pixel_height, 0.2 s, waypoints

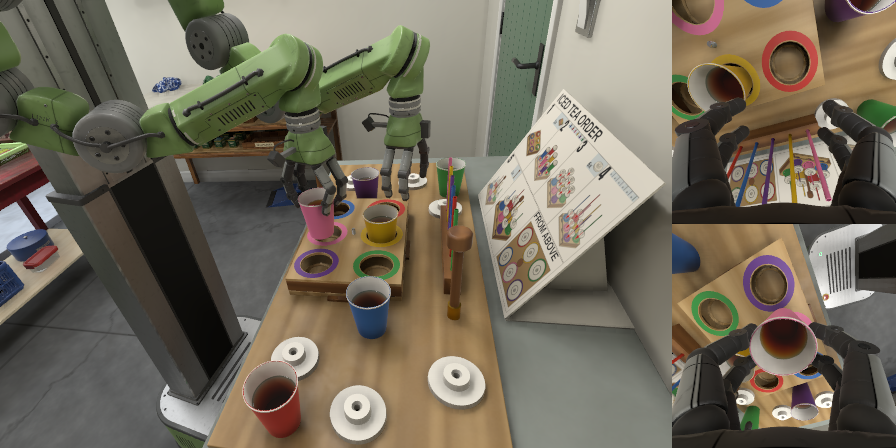R -83 363 634, 0 100 -1, -81 0 59, 53, tips 19 -35 146, 18 34 146, -18 32 146, -18 -33 146. L 105 382 708, 0 100 0, 51 0 86, 85, tips 18 51 147, 18 -51 146, -18 -51 146, -18 51 147. Base. Camera 524, -7 55 83, 99 12 0

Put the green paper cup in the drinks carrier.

R319193161501500500485t500510498i500484496m500485497r500515497 L422168142501535500501t500500500i500499500m500500500r500500500 B500500500
